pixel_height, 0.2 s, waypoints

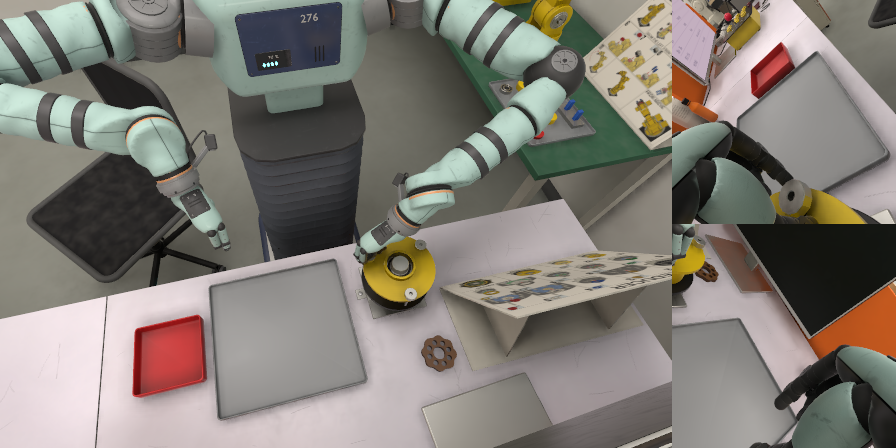R -208 586 314, 0 100 -1, 55 0 -83, 20, tips 13 17 104, 13 62 106, 6 37 62. L 77 695 331, 1 100 1, 87 -1 50, 17, tips 13 -19 104, 13 -60 105, 6 -37 62. Base. Camera 832, 0 86 50, 100 -1 0

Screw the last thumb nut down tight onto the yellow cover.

R219236245500500500501t500500500i500500500m500500500 L369253138499454500499t500500500i500500500m500500500 B500500500
